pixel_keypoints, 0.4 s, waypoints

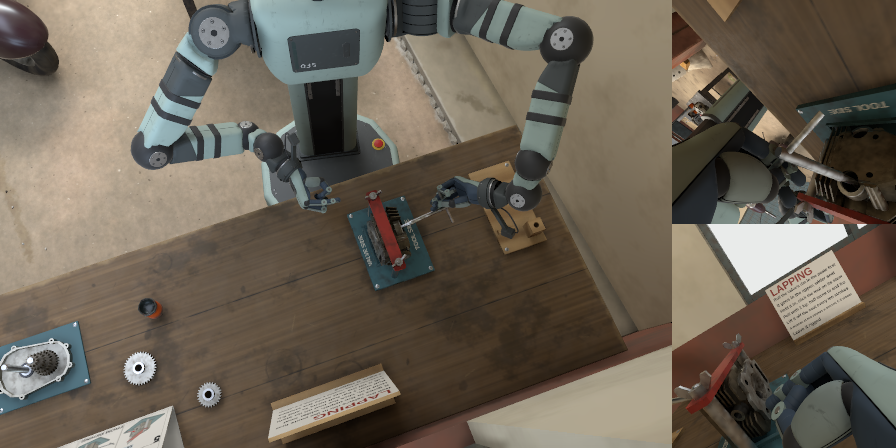R 0 -56 1315, 98 20 9, -16 94 -29, 0, tips 17 37 67, 15 40 104, 5 37 62, -8 34 55. L 215 -40 1262, -90 38 20, 7 58 -81, 0, tips 12 -52 97, 18 -36 103, 4 -26 96, -9 -37 47. Base. Camera 1335, -2 -31 -95

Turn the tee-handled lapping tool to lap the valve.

R449446499500455500499467500t500500500i500499500m500500500r500500500 L648435515597465515599470516t506479483i495515490m499503497r500500500 B500500500
